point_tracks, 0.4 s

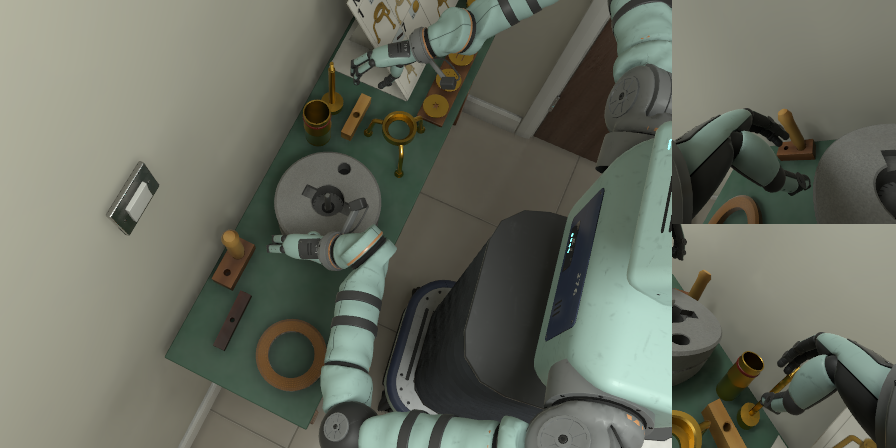R 65 -274 1319, -37 39 85, -93 -15 -34, 38, tips 13 14 104, 18 64 105, 4 64 105. L -75 30 1250, -18 -6 98, 98 -7 17, 51, tips 12 -7 105, 18 -71 106, 4 -71 106. Camera 2119, 0 -30 -95
0: (396.6, 42.6, 1.218)
1: (382.5, 83.8, 1.329)
2: (355.2, 77.3, 1.310)
3: (0.013, 0.014, 0.104)
4: (0.018, 0.064, 0.105)
5: (0.004, 0.064, 0.105)
10: (302.3, 245.0, 1.132)
11: (313.0, 237.8, 1.257)
12: (274.1, 240.6, 1.244)
13: (0.012, -0.007, 0.105)
14: (0.018, -0.071, 0.106)
15: (0.004, -0.071, 0.106)

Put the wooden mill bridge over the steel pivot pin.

0: (385.6, 49.3, 1.272)
1: (379.4, 92.9, 1.379)
2: (352.4, 83.1, 1.371)
4: (0.018, 0.065, 0.105)
5: (0.004, 0.063, 0.105)
10: (279.0, 283.5, 1.124)
11: (286.3, 256.7, 1.243)
12: (248.1, 268.0, 1.230)
14: (0.018, -0.072, 0.106)
